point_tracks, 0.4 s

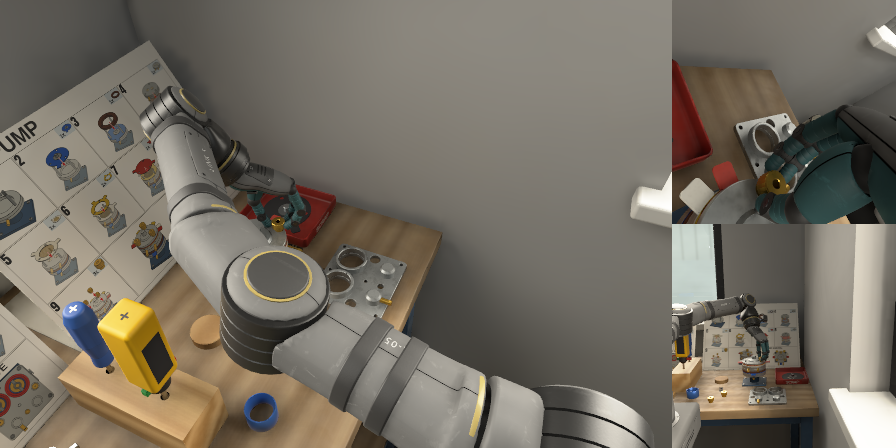R -87 -6 779, 3 72 69, 100 -4 0, 17, tips 11 24 104, 20 53 105, 6 54 106. Base. Camera 638, -3 -72 -69
0: (266.9, 153.8, 0.696)
1: (264.3, 219.6, 0.779)
2: (288.8, 218.5, 0.779)
3: (0.011, 0.024, 0.104)
4: (0.020, 0.053, 0.105)
5: (0.006, 0.054, 0.106)
base: (0.000, 0.000, 0.000)

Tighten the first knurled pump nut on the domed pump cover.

0: (266.2, 152.7, 0.693)
1: (268.3, 226.5, 0.764)
2: (284.1, 209.8, 0.789)
3: (0.012, 0.023, 0.104)
4: (0.020, 0.056, 0.105)
5: (0.006, 0.057, 0.106)
